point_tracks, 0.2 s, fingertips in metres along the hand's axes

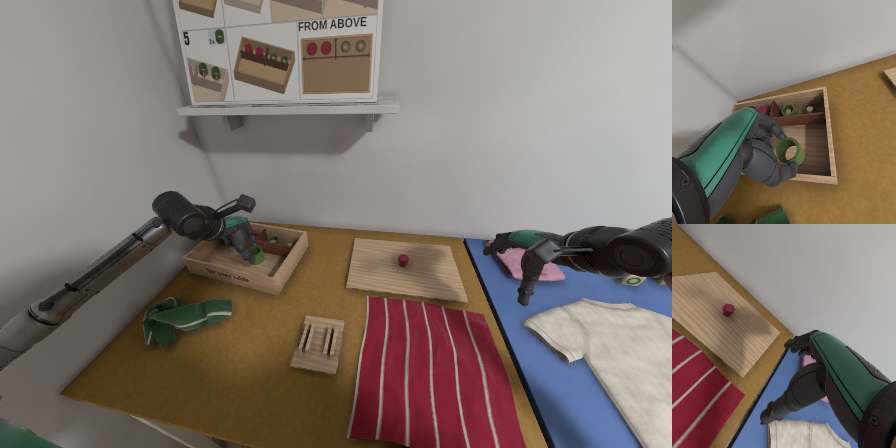R 346 99 457, 2 74 67, -2 -67 74, 96, tips 15 -12 123, 21 106 124, 4 106 125, -13 107 122, -28 104 102. L -211 70 570, 25 77 58, 15 56 -81, 21, tips 15 -21 124, 15 -70 125, 7 -45 63, -10 -43 56, -22 -42 51. Base. Head 14 26. Camera 491, -4 -81 -58
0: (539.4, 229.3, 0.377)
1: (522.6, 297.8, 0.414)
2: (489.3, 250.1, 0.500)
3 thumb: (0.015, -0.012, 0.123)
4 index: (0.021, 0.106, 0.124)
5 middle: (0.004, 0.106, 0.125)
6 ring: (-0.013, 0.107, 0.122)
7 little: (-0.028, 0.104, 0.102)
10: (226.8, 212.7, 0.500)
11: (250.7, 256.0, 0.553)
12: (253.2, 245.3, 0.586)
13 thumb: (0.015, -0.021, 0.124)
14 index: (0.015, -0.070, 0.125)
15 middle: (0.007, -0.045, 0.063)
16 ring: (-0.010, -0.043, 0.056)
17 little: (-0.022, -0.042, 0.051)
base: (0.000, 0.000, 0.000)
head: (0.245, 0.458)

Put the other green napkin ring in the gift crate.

0: (539.6, 229.3, 0.376)
1: (522.7, 297.9, 0.414)
2: (489.3, 250.1, 0.500)
10: (241.7, 204.5, 0.528)
11: (264.7, 242.5, 0.594)
12: (263.3, 237.0, 0.613)
13 thumb: (0.016, -0.033, 0.122)
14 index: (0.017, -0.058, 0.123)
16 ring: (-0.011, -0.042, 0.056)
17 little: (-0.021, -0.042, 0.051)
